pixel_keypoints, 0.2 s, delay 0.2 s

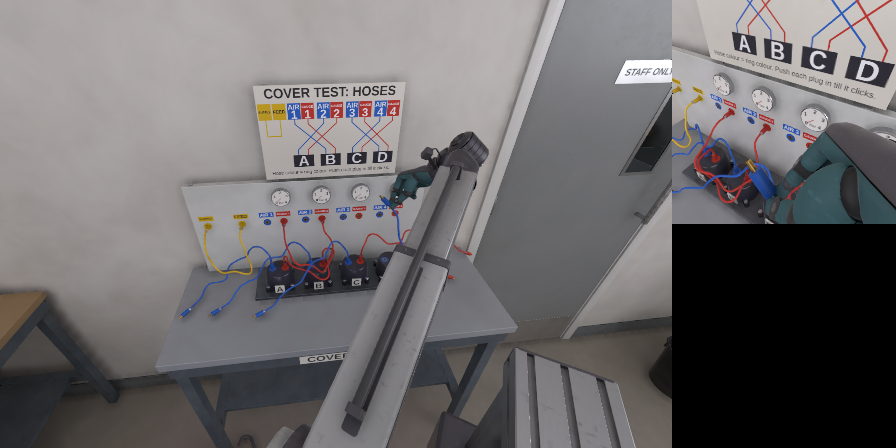R 161 -56 831, -49 84 25, -32 -44 84, 0, tips 17 45 123, 16 61 122, 6 34 73, -8 29 63, -17 29 72. Base. Head -64 35. Camera 1696, 0 -82 -58

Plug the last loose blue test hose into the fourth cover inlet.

R555434519535492518532487517t501520490i503483495m501499498r501500500l501500500 B500500500
